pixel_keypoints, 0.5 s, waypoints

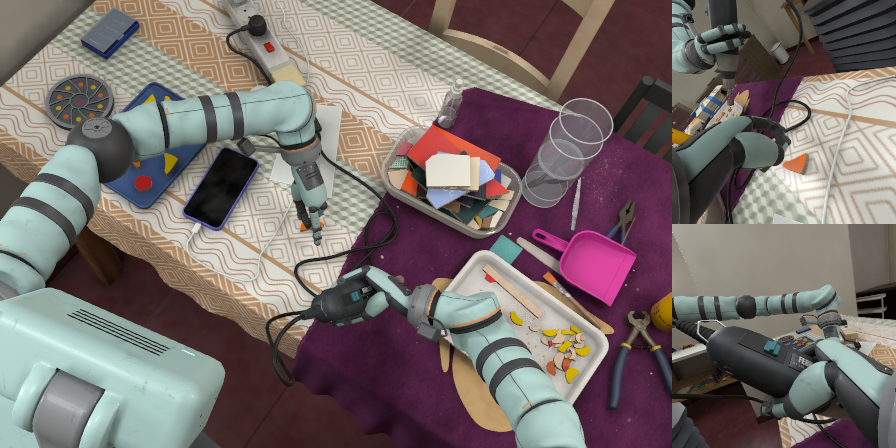R -3 115 1065, -88 41 22, -35 -89 29, 13, tips 11 14 106, 21 47 104, 5 33 91. L -50 -17 1255, -11 46 88, -55 -77 33, 0, tips 28 -66 79, 24 -92 102, 5 -34 54. Base. Camera 1155, 7 -44 -90

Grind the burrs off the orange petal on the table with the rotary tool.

R572567499499627501495608497t503515499i496486494m501497496 L473391522450459504460468508t500500500i500500500m500500500 B500500500
